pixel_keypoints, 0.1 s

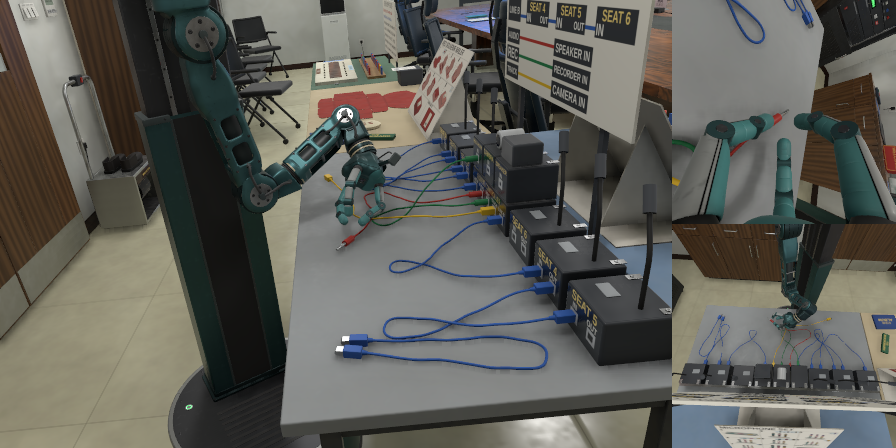R 35 -17 1102, -24 85 -46, -94 -32 -9, 29, tips 0 -23 152, 20 11 152, -20 11 152. Base. Camera 508, -10 -90 -43

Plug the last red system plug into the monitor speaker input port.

R530425491526499493502485496t500501500i500500500m500500500 B500500500
